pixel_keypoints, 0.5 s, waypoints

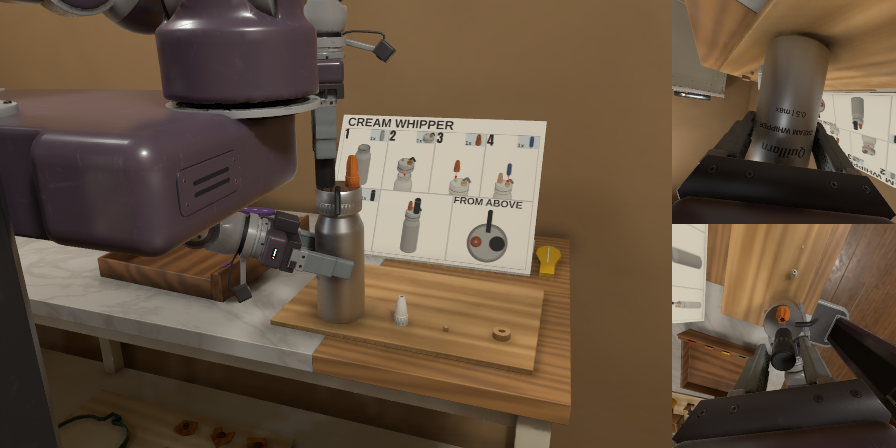R -17 -113 815, 2 94 34, 13 33 -94, 44. L 5 53 873, 94 24 25, -17 -32 93, 76. Base. Camera 447, -2 -94 -33

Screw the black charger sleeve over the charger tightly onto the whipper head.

R485257500480378498495390502 L428522500497534495506565505 B500500500
